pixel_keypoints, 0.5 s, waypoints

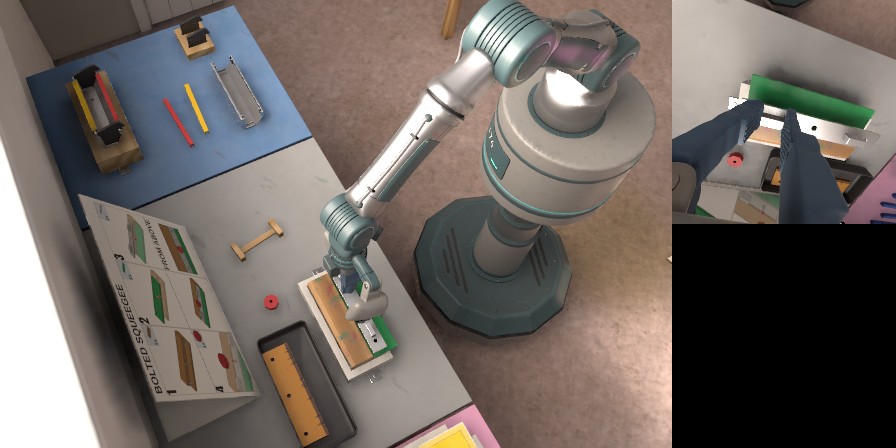R 24 122 1271, 1 51 86, 45 77 -46, 27. Base. Camera 2111, 1 -47 -88

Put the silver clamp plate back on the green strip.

R512554514508588508513600517 B500500500
